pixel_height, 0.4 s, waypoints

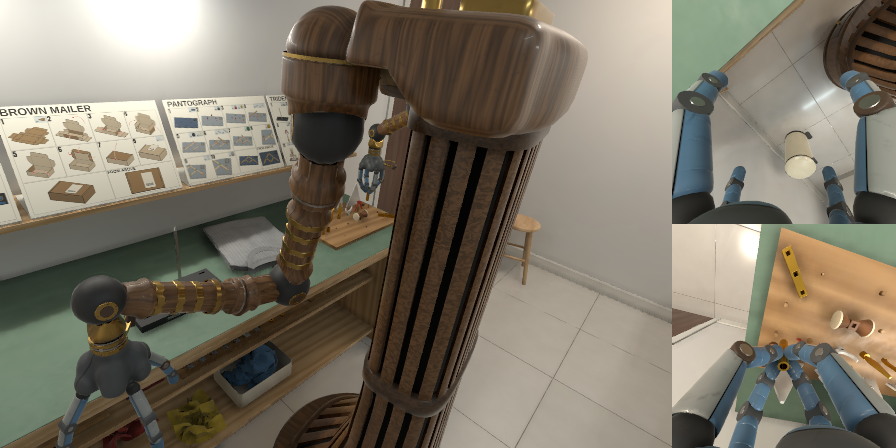R 230 668 1760, 0 100 1, -96 0 -29, 11, tips 0 -15 178, 14 0 179, 0 15 178, -16 -1 179. L -360 723 518, 0 100 0, 56 0 83, 195, tips 0 110 179, 110 0 179, 0 -110 179, -110 0 179. Base. Camera 791, 4 45 89, 100 -10 0

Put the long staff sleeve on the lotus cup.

R352183187499500500489t500508496i488500493m500489493r512501493 L123411068500500500500 B500500500
